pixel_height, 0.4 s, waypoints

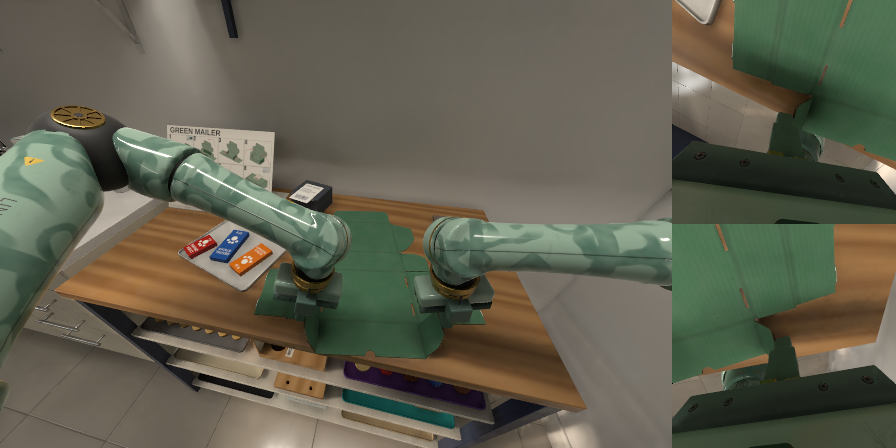R 216 423 223, 21 98 -1, 98 -21 -4, 0. L -70 423 237, -23 97 0, 97 23 -4, 0. Base. Head 11 39. Camera 498, 0 63 78, 100 0 0

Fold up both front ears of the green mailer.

R422322061502500535501 L321317060499499465500 B500500500 E499500
